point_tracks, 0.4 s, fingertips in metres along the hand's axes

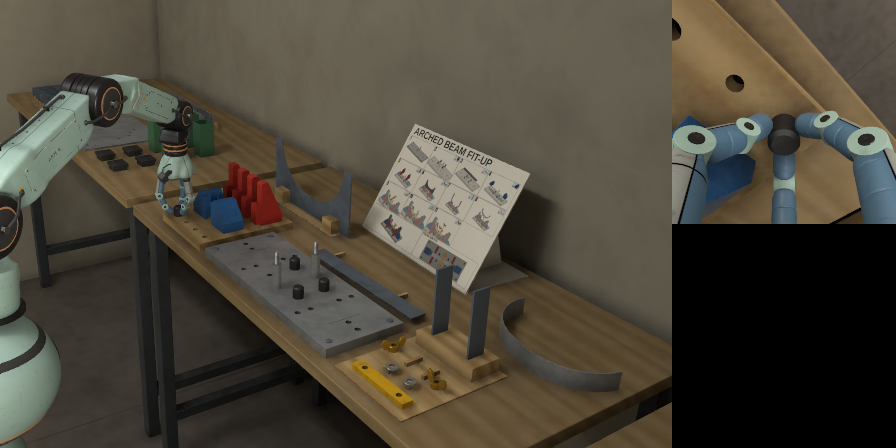R -411 -42 2079, -4 92 40, -76 -29 59, 21, tips 0 -19 147, 16 9 148, -17 10 147. Base. Camera 1706, 4 -92 -40
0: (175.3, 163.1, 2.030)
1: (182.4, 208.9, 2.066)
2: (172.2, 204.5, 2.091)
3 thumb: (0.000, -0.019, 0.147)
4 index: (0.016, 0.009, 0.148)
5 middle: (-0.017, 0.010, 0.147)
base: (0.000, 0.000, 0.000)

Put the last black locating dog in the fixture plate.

0: (175.3, 159.1, 2.026)
1: (180.0, 204.1, 2.068)
2: (174.4, 201.7, 2.081)
3 thumb: (0.000, 0.005, 0.134)
4 index: (-0.013, -0.008, 0.127)
5 middle: (0.012, -0.006, 0.127)
